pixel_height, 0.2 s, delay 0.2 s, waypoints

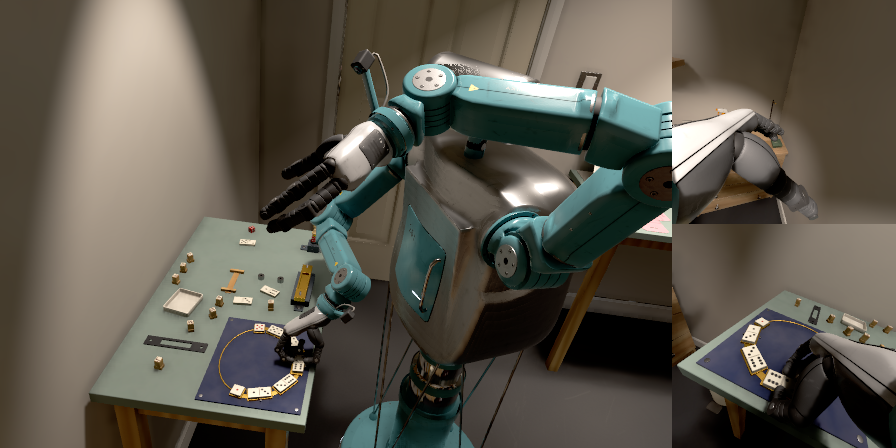R -5 853 766, 1 91 -42, -99 6 10, 10, tips 16 29 107, 18 63 108, 7 44 68. L -38 280 516, -81 59 5, 8 3 100, 96, tips 15 12 123, 21 -106 124, 4 -106 125. Base. Camera 863, 5 52 85, 100 -9 0

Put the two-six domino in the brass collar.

R296365009495500506497t500502498i501496498m500501500 L282192583500500500500 B500500500
